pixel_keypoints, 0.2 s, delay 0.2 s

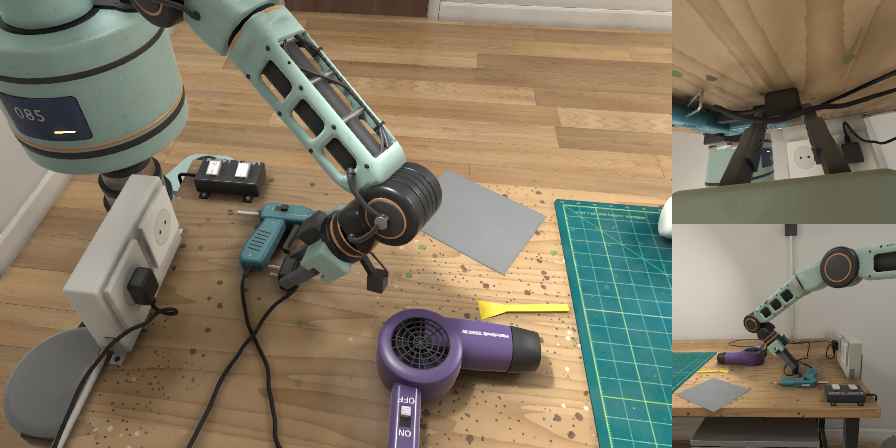R -66 66 758, -60 39 70, -28 71 -64, 39. Camera 629, -2 -68 -74

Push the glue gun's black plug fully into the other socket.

R504523500459549496447588505
